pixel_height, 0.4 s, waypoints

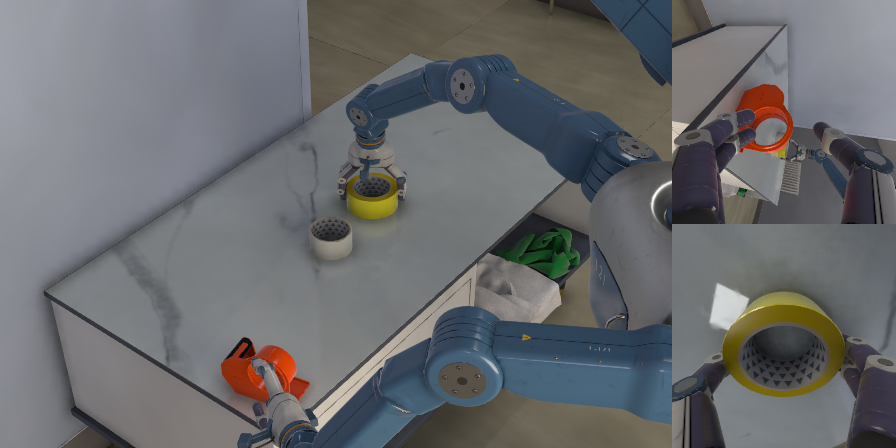R 47 1333 1887, 3 98 17, -99 0 15, 101, tips 0 -60 146, 12 59 147, -12 57 147. L -146 1258 1248, -41 20 89, -8 -98 18, 64, tips 0 41 145, 12 -39 146, -12 -39 146. Camera 1361, -1 60 80, 100 2 0

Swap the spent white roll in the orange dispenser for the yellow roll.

R364181070500499499485t500535498i500468499m500469499 L261386104500500500501t500500500i500500500m500500500
